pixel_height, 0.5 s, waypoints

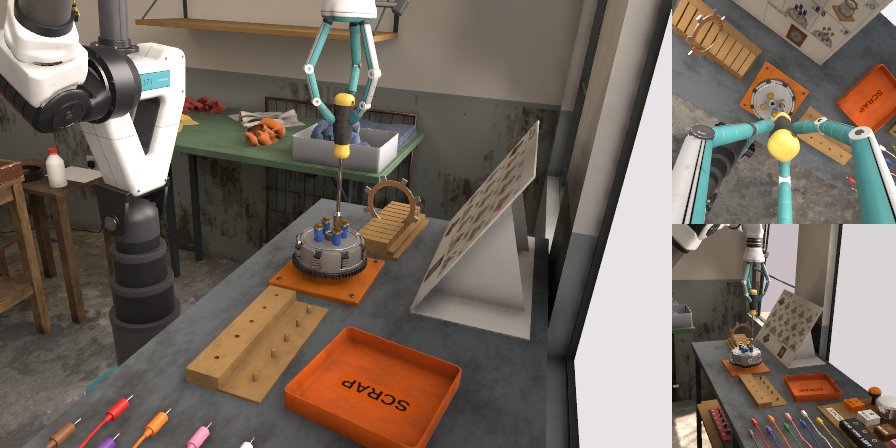R 21 177 847, 0 100 -3, -29 -3 -96, 26, tips 0 -20 199, 15 10 197, -17 11 199. Base. Camera 482, 2 40 92, 100 -4 0

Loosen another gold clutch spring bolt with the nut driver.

R343120298500393500485t499519495i486494495m527479486 B500500500
